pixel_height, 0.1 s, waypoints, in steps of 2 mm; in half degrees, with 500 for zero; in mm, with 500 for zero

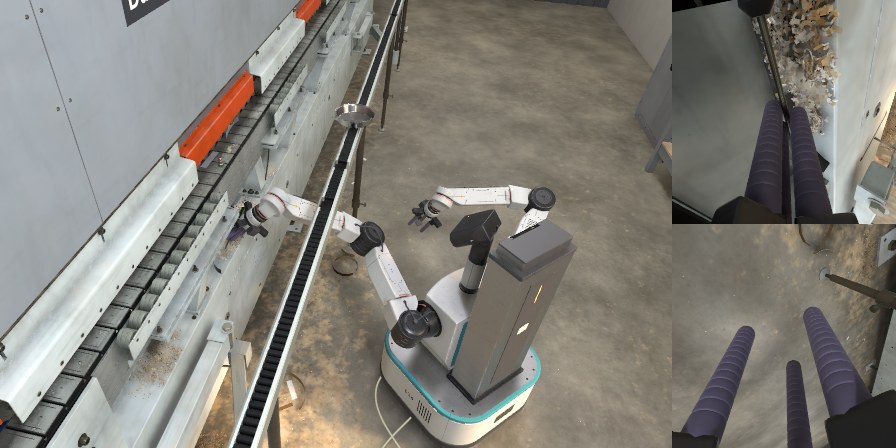R 435 1441 1756, -29 89 35, -95 -23 -20, 56. L -333 1213 1373, -71 70 5, 69 71 -13, 11. Camera 1837, 3 64 77, 100 -4 0

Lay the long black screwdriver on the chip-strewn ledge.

R416223198500500500500 L226240299500500500489
